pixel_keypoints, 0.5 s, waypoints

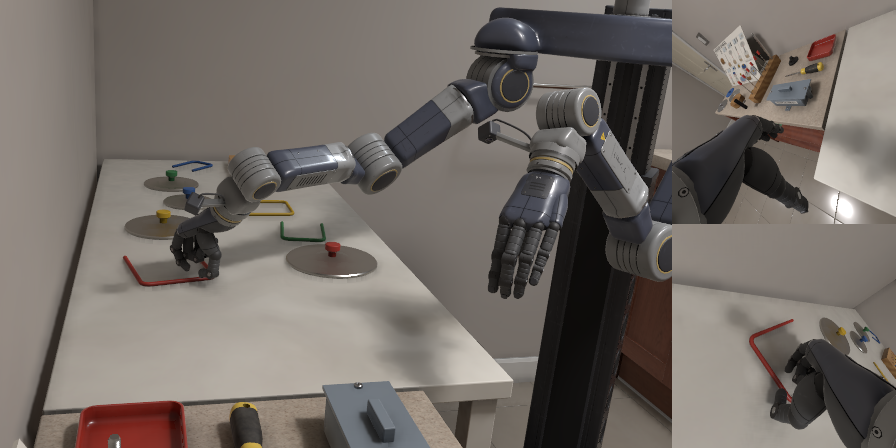R -248 91 1280, -9 95 30, -79 -26 56, 15, tips 17 26 107, 17 68 108, 6 44 74, -10 40 66, -21 39 60. L 237 66 980, -7 95 29, 51 -22 83, 96, tips 15 12 123, 21 -106 124, 4 -106 125, -13 -107 122, -28 -104 102. Base. Camera 487, 7 -95 -29

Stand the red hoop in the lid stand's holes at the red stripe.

R362492503365592504354584502t500500500i500500500m500500499r500500500l500500499 L688442501686554500660588500 B500500500
